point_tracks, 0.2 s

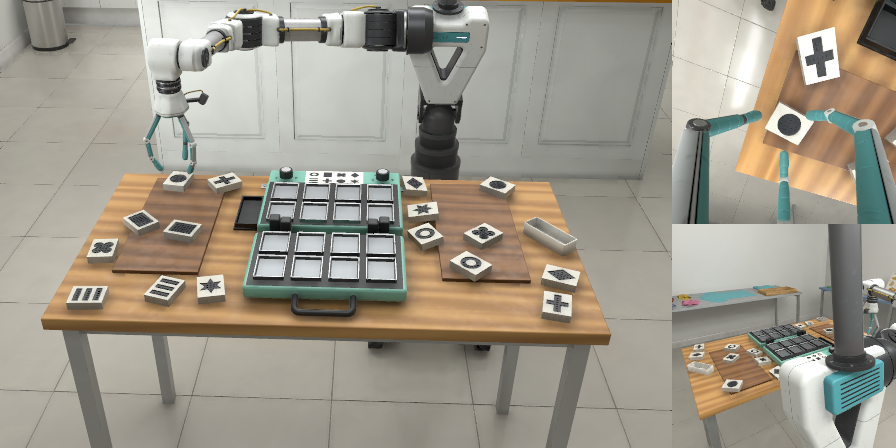R -408 -156 1959, 0 85 52, -21 51 -83, 77, tips 0 -45 199, 39 22 199, -39 23 200. Base. Camera 976, 0 -85 -53
0: (172.1, 119.8, 1.896)
1: (184.3, 154.5, 1.999)
2: (170.0, 171.2, 1.918)
3: (0.000, -0.045, 0.199)
4: (0.039, 0.022, 0.199)
5: (-0.039, 0.023, 0.200)
base: (0.000, 0.000, 0.000)

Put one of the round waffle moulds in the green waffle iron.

0: (173.0, 127.3, 1.907)
1: (185.0, 161.5, 2.010)
2: (171.0, 178.2, 1.931)
3: (0.000, -0.043, 0.199)
4: (0.038, 0.021, 0.199)
5: (-0.038, 0.022, 0.200)
